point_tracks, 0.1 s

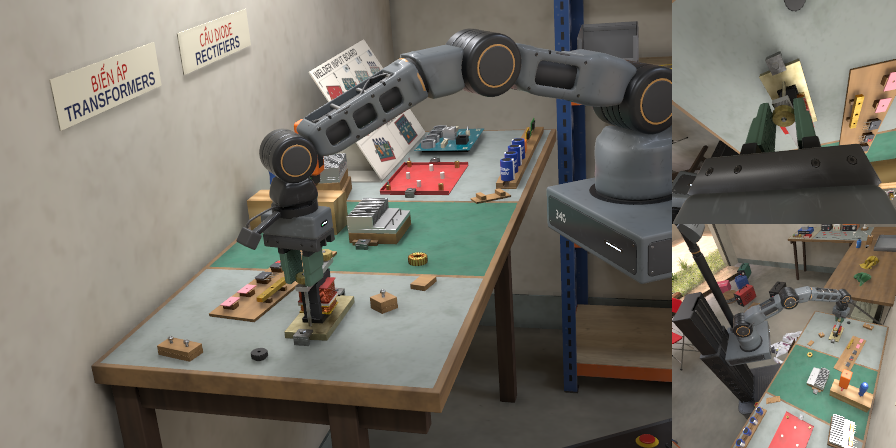R -49 76 1428, 11 93 34, -86 -8 50, 25. Base. Camera 644, -10 -94 -33
0: (292.9, 198.6, 1.388)
1: (315.3, 274.2, 1.417)
2: (290.3, 271.0, 1.440)
base: (0.000, 0.000, 0.000)

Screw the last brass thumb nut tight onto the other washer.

0: (292.9, 198.8, 1.387)
1: (319.8, 276.4, 1.408)
2: (284.7, 269.5, 1.447)
base: (0.000, 0.000, 0.001)
